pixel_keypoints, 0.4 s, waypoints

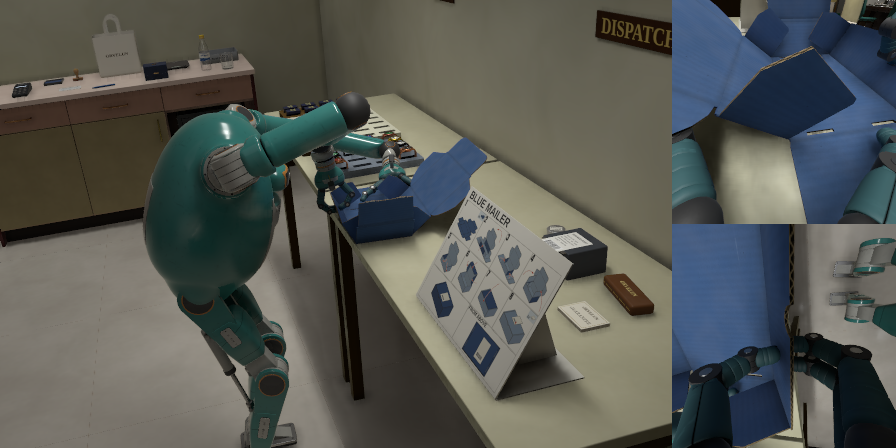R 7 -40 2119, 24 87 43, -95 29 -5, 0, tips 0 -12 129, 12 5 129, -12 5 129. L 188 -81 2214, 1 72 -69, -99 10 9, 126, tips 0 102 126, 12 -104 128, -12 -103 129. Base. Camera 879, -9 -91 -41

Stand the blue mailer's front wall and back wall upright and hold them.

R500427500509479500506481500t500518488i500488493m500488492 L557423502535464504580457501t500500499i500501500m500500500 B500500500
